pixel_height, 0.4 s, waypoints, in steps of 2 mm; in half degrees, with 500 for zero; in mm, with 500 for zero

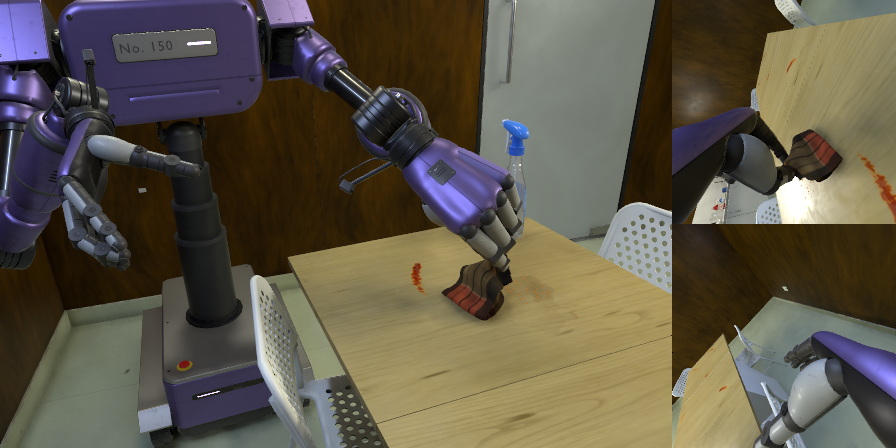R -336 295 811, 87 39 -30, -45 37 -82, 168, tips 26 -19 216, 37 182 218, 7 183 219, -22 184 213, -49 181 180. L 270 438 817, 57 80 19, -32 1 95, 0, tips 25 -68 216, 28 -97 218, 11 -78 109, -18 -75 98, -39 -73 89. Camera 1272, -2 40 92, 100 6 0

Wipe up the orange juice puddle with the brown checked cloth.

R153204489500500500500t500500500m500500500r500500500l500500500 L509277393499501500500t504471489i505529488m500500500r500499500l501500500
